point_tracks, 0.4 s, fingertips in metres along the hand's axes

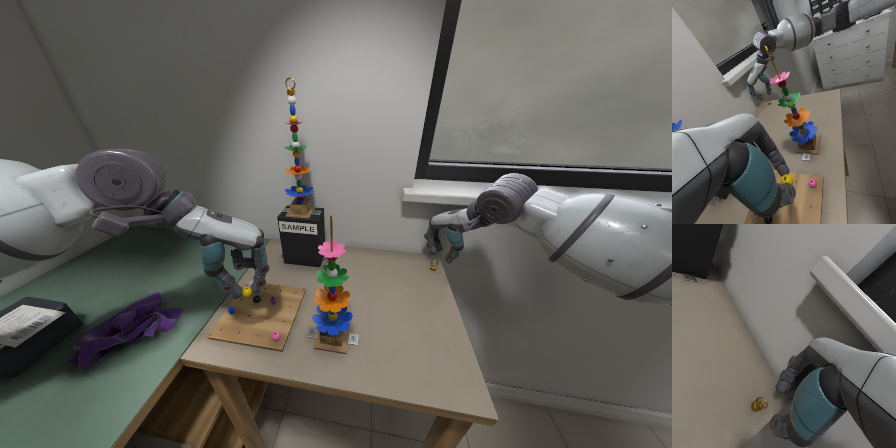R 320 84 673, 13 83 54, -35 -47 81, 32, tips 21 32 153, 34 84 154, 9 84 154. L -173 120 433, 6 92 39, -91 21 -36, 4, tips 22 -41 152, 24 -74 154, 9 -56 79. Base. Head 10 30. Camera 1269, 0 -87 -50
0: (447.3, 217.1, 0.609)
1: (448.1, 256.0, 0.652)
2: (435.5, 246.1, 0.694)
3 thumb: (0.021, 0.032, 0.153)
4 index: (0.034, 0.084, 0.154)
5 middle: (0.009, 0.084, 0.154)
10: (230.5, 228.6, 0.386)
11: (239.0, 287.1, 0.428)
12: (251.9, 283.3, 0.437)
13 thumb: (0.022, -0.041, 0.152)
14 index: (0.024, -0.074, 0.154)
15 middle: (0.009, -0.056, 0.079)
base: (0.000, 0.000, 0.000)
head: (0.171, 0.522)

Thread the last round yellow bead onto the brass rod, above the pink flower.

0: (447.4, 217.1, 0.609)
1: (448.1, 255.9, 0.652)
2: (435.5, 246.1, 0.694)
3 thumb: (0.022, 0.032, 0.153)
4 index: (0.034, 0.085, 0.155)
5 middle: (0.009, 0.085, 0.154)
10: (247.8, 177.4, 0.341)
11: (254.9, 248.3, 0.383)
12: (266.9, 246.1, 0.389)
13 thumb: (0.022, -0.052, 0.149)
14 index: (0.026, -0.063, 0.151)
